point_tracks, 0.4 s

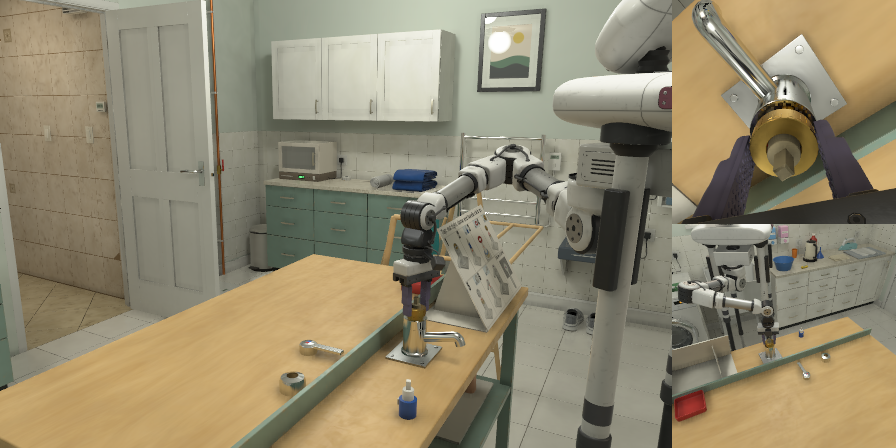R 190 199 1289, 1 98 21, -79 13 -59, 47. Base. Camera 1407, 0 -98 -21
0: (416.2, 258.2, 1.264)
1: (424.7, 303.8, 1.309)
2: (404.8, 310.2, 1.269)
base: (0.000, 0.000, 0.000)

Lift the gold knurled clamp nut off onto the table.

0: (416.2, 257.7, 1.264)
1: (413.4, 302.4, 1.317)
2: (416.5, 310.9, 1.260)
